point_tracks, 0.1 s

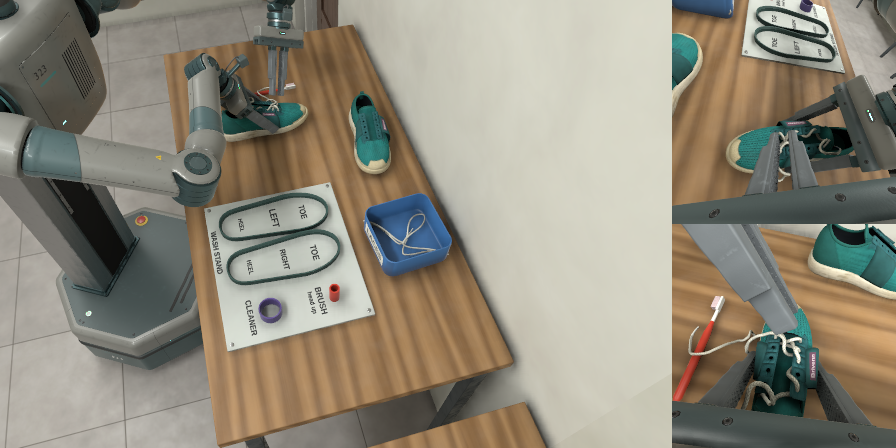R -194 -306 1515, 53 29 80, 35 78 -52, 79. L -165 -370 1463, -7 96 27, -88 7 -47, 14. Base. Camera 1114, 1 -56 -83
0: (239.3, 97.0, 1.420)
1: (262.8, 105.4, 1.541)
2: (272.6, 128.7, 1.490)
10: (277.5, 44.8, 1.431)
11: (269.9, 89.8, 1.455)
12: (281.3, 90.5, 1.471)
base: (0.000, 0.000, 0.000)

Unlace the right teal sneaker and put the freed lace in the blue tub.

0: (240.1, 97.3, 1.421)
1: (263.8, 107.5, 1.540)
2: (272.5, 128.5, 1.492)
10: (279.6, 53.2, 1.437)
11: (272.1, 97.9, 1.462)
12: (283.4, 98.4, 1.478)
